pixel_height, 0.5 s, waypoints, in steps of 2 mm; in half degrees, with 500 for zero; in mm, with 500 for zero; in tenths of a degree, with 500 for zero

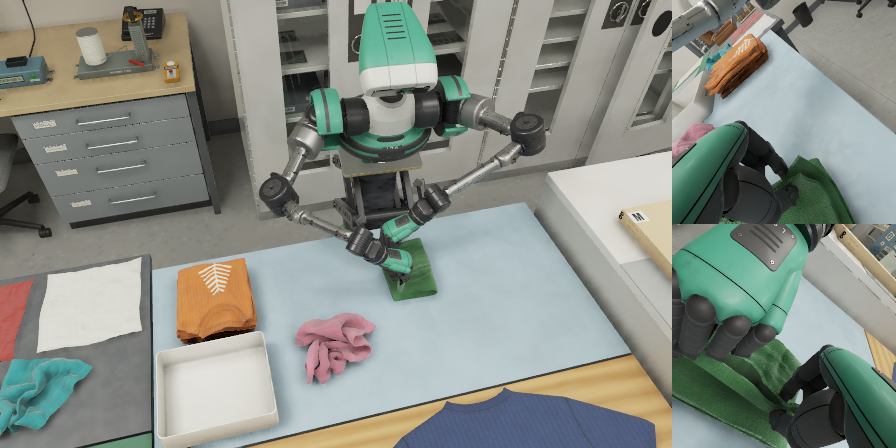R 169 1225 993, 8 100 1, 98 -8 16, 0, tips 16 38 123, 16 56 124, 6 45 63, -10 43 56, -22 42 51. L 155 1227 1110, -7 100 -2, 97 8 21, 0, tips 16 -39 123, 16 -57 124, 6 -45 63, -10 -43 56, -22 -42 51. Base. Camera 2077, 0 71 70, 100 1 0

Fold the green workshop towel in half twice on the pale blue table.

R408266443500500503500t502518493i503482492m500500500r500500500l500500500 L398237442501500495501t501484494i503517493m500500501r500500500l500500500 B500500500
